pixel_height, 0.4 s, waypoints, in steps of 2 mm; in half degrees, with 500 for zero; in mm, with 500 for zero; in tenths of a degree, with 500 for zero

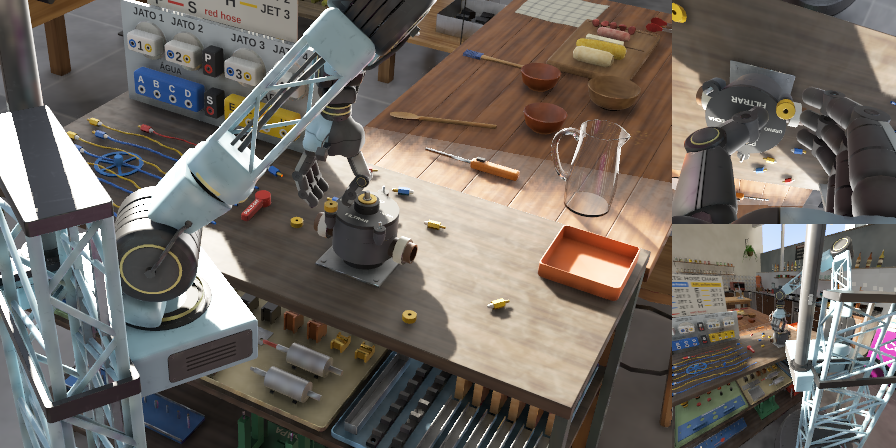R 31 1018 1622, 0 100 0, -95 0 33, 39, tips 0 -32 176, 30 30 178, 0 31 178, -30 30 178. Base. Camera 2010, 2 56 83, 100 -4 0

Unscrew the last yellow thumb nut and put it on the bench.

R330192496500594500501t500500500i500500500m500500500r500500500 B500500500
